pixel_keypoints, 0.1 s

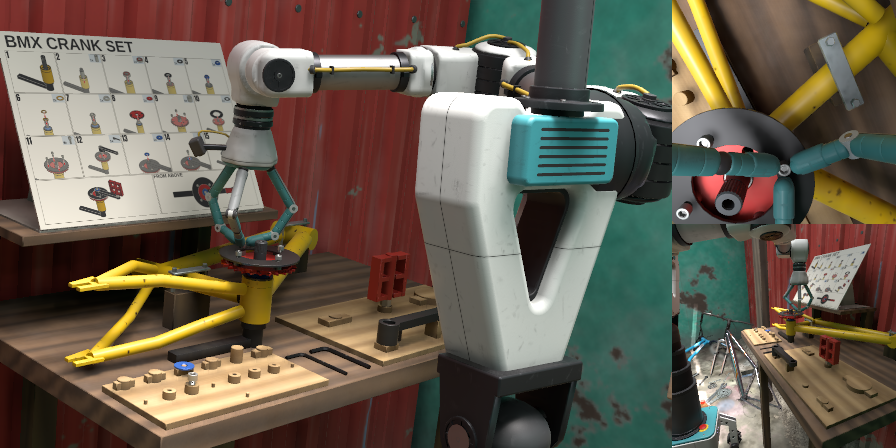R -145 52 1560, -10 97 22, 17 -20 97, 10, tips 0 -10 166, 10 6 168, -10 6 168. Base. Camera 531, 11 -97 -22

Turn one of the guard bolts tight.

R411433500408552499401543501t500498501i500500500m500500500
